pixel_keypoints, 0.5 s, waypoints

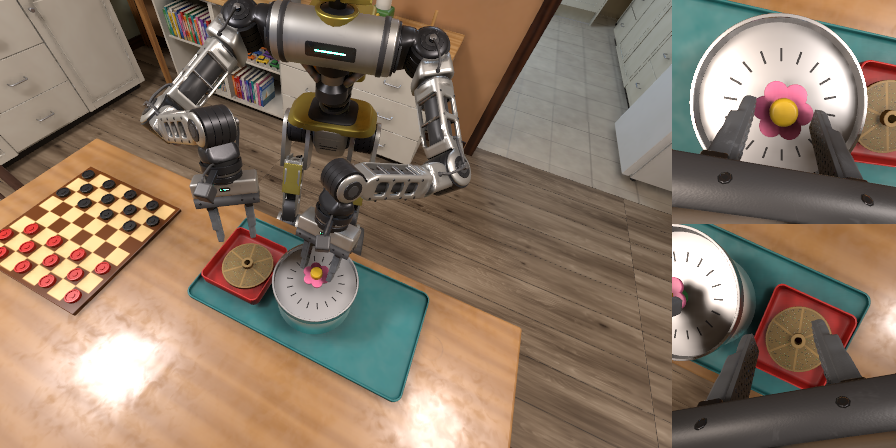R -197 17 607, 1 84 55, -98 12 -18, 50. L -38 92 633, -24 79 56, -89 -41 20, 50. Base. Camera 724, 8 -58 -81

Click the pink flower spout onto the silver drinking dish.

R388428501 L503470450473534455505556455 B500500500
